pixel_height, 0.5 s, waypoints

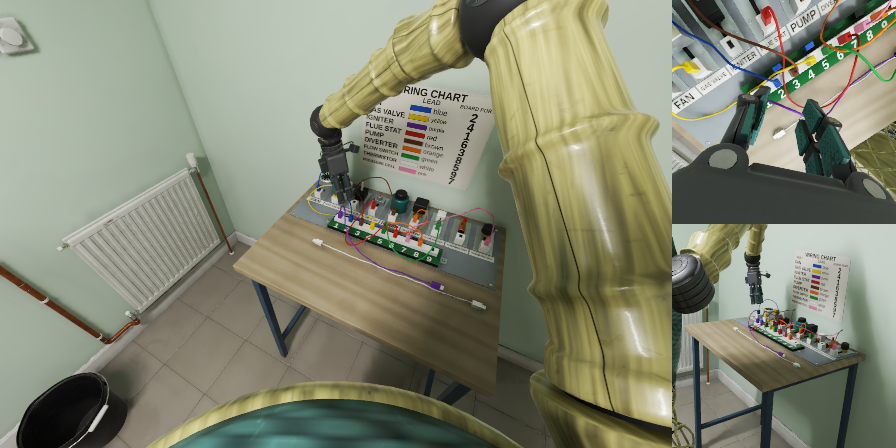R 23 516 682, 22 97 -8, 24 -13 -96, 45. Base. Camera 684, 0 69 72, 100 0 0

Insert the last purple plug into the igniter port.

R364200177484437526503 B500500500
